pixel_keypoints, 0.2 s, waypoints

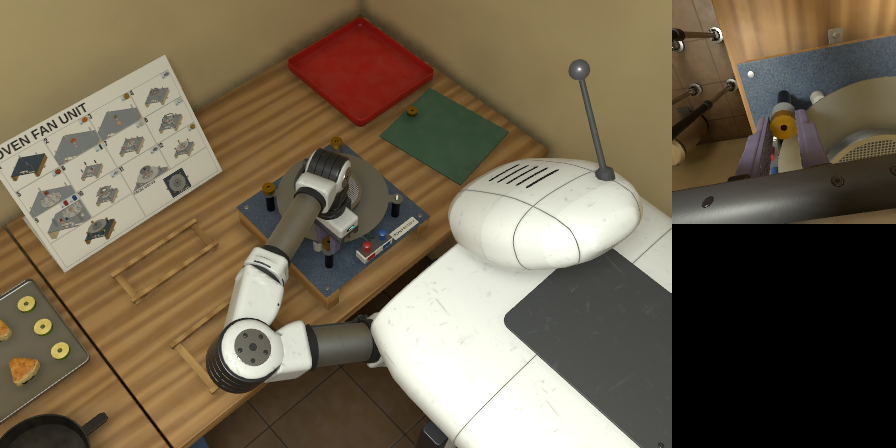R -14 35 1379, 0 56 83, -71 -59 39, 24. Base. Camera 1311, 0 -56 -83

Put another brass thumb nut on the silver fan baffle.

R492474503496531506488522499 B500500500
